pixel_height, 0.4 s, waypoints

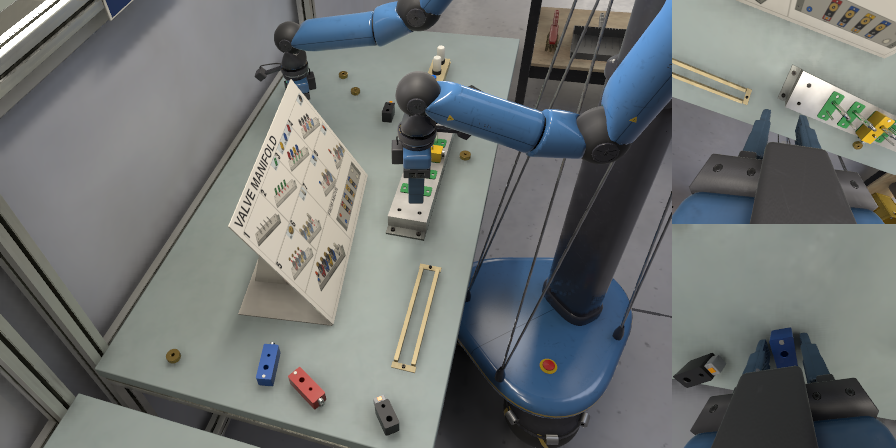R -173 937 1272, 1 100 0, 19 0 -98, 45. L 86 812 832, 0 100 0, 8 0 100, 38. Base. Camera 953, -6 73 68, 100 9 0

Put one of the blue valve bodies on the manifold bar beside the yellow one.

R301113016500500500456 L415188141 B500500500
